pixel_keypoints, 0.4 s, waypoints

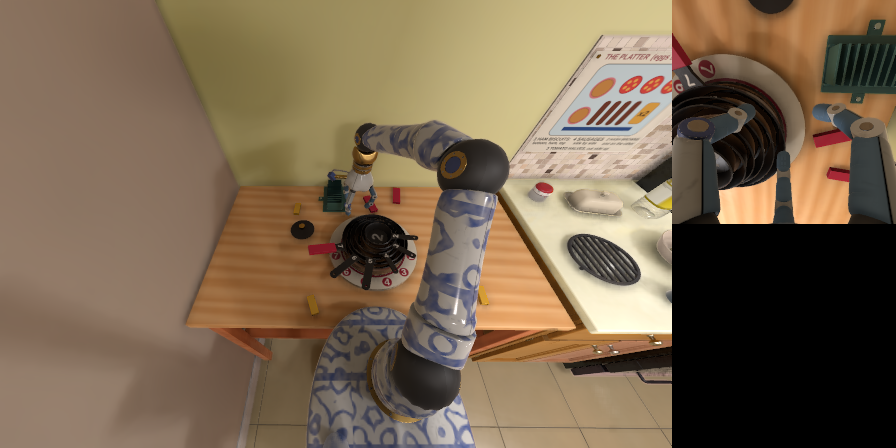R 65 -72 800, -9 65 75, 49 -63 60, 74, tips 0 -45 147, 39 22 147, -39 22 146. Base. Head 0 52. Camera 707, 0 -62 -78

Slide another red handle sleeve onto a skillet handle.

R535416590519461597540447572t500500500i500500500m500500500 B500500500
